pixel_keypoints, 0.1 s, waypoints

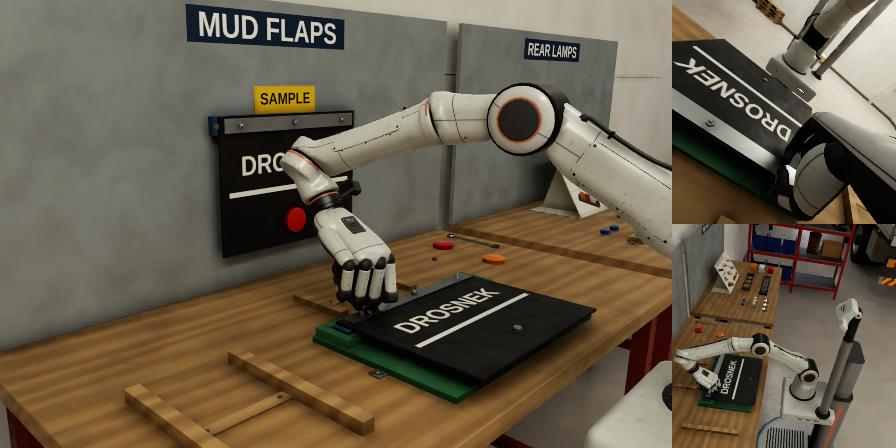R 48 162 1112, -3 97 24, 70 19 -69, 0, tips 25 52 155, 26 81 157, 9 64 89, -15 61 80, -32 59 73. Base. Camera 460, 1 -97 -23

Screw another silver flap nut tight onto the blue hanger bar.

R528538501519632494533632508t500497500i500503500m500500501r500500500l499500500 B500500500
